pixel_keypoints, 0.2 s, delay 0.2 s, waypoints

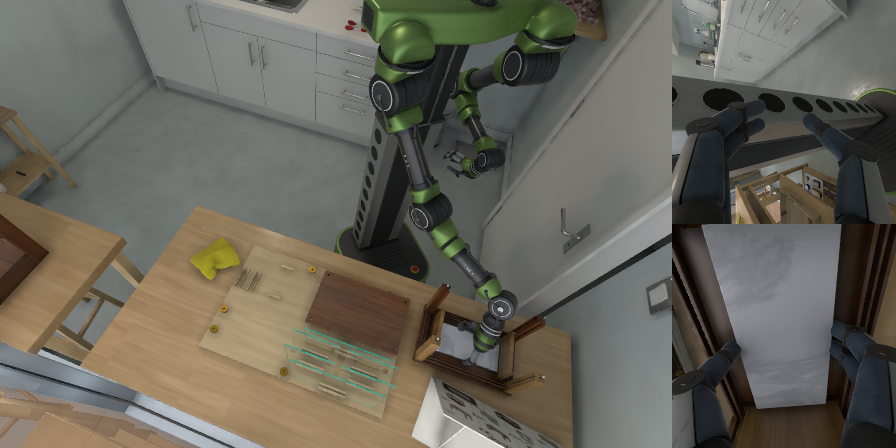R 444 409 1176, -9 52 85, 33 -78 52, 93, tips 0 -55 145, 12 56 147, -12 55 147. L 487 -267 1514, -51 -34 79, 40 72 57, 41, tips 0 30 146, 12 -29 146, -12 -29 147. Base. Camera 2038, 6 -55 -83

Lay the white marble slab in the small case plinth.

R646666499628702502632658497t500499500i500501500m500501500 L633416500612413498609400502t500500500i500500500m500500500 B500500500
